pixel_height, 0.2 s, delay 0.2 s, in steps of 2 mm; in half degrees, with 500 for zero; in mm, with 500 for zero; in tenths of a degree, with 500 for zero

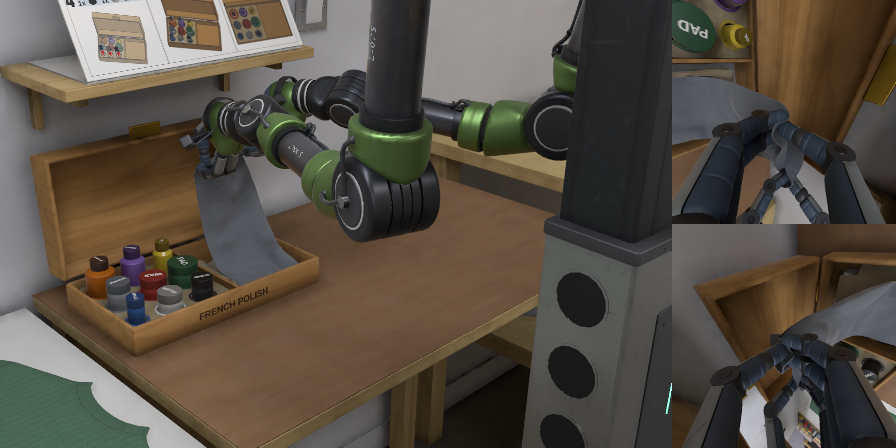R -159 469 1478, -69 69 23, 51 68 -52, 0, tips 0 -5 142, 12 7 146, -12 6 145. L -219 484 1414, -38 73 57, -51 -68 53, 0, tips 0 1 140, 12 -5 144, -12 -7 145. Base. Camera 1527, 0 39 92, 100 -1 0

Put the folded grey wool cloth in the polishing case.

R241158514503509489500t500507497i500492497m500493497 L202172510496500496500t500483490i500517491m500518491 B500500500
